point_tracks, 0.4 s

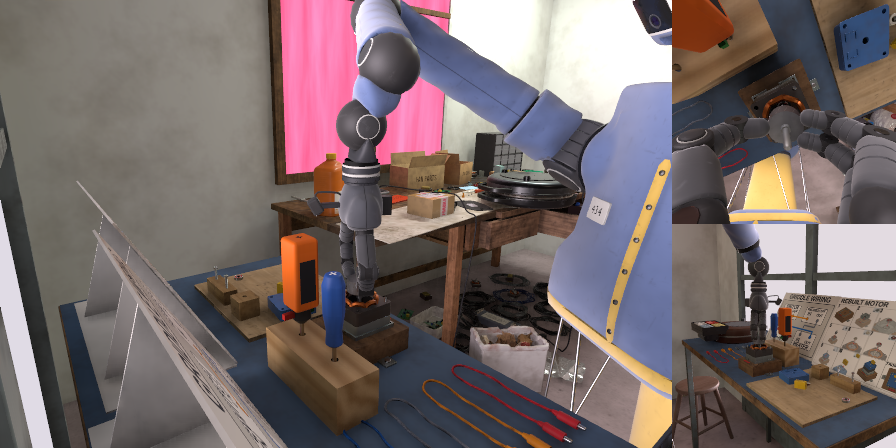R 41 101 718, 1 95 31, -10 -30 95, 34, tips 0 -28 158, 15 28 160, -15 28 160. Base. Camera 401, 0 -97 -26
0: (359.7, 215.0, 0.681)
1: (361.6, 289.6, 0.692)
2: (356.7, 275.8, 0.743)
3: (0.000, -0.028, 0.158)
4: (0.015, 0.028, 0.160)
5: (-0.015, 0.028, 0.160)
base: (0.000, 0.000, 0.000)

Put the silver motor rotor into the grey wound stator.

0: (359.7, 218.6, 0.682)
1: (360.8, 291.0, 0.701)
2: (357.3, 280.9, 0.737)
3: (0.000, -0.017, 0.154)
4: (0.015, 0.018, 0.156)
5: (-0.015, 0.017, 0.156)
